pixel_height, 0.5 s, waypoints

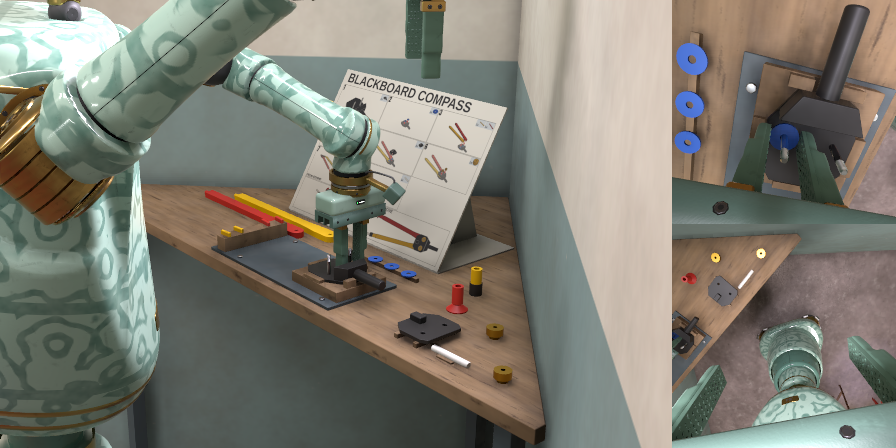R 100 217 1173, 0 100 0, 8 0 -100, 110. L 25 619 1547, 0 100 0, -77 0 -64, 25. Base. Camera 662, 0 34 94, 100 0 0

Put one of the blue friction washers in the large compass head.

R421056444 L349260042500500500511 B500500500
